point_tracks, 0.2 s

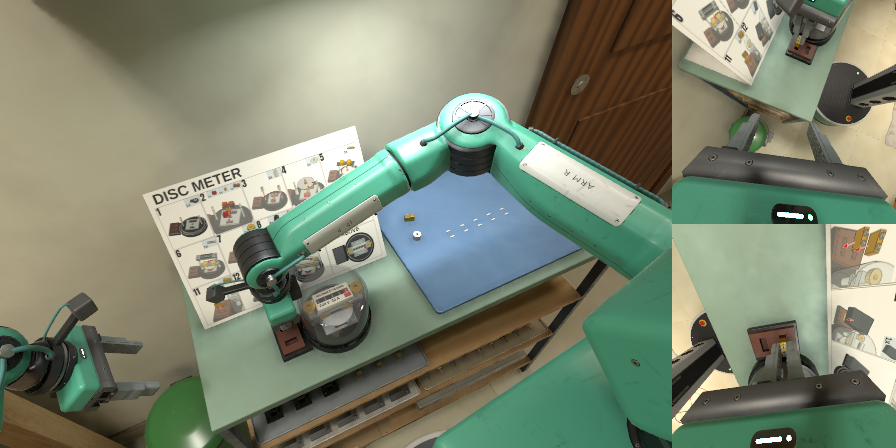R -101 186 783, 7 64 76, -40 -68 61, 9. L -305 224 633, 47 31 83, 59 59 -55, 71. Base. Camera 763, -7 -64 -76
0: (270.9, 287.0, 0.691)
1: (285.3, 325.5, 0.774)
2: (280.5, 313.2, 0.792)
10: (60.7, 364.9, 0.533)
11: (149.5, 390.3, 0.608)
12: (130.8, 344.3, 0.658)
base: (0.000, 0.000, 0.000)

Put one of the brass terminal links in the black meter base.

0: (271.0, 288.5, 0.694)
1: (284.6, 324.9, 0.780)
2: (281.2, 316.2, 0.792)
10: (60.7, 364.9, 0.533)
11: (149.5, 390.2, 0.608)
12: (130.8, 344.4, 0.658)
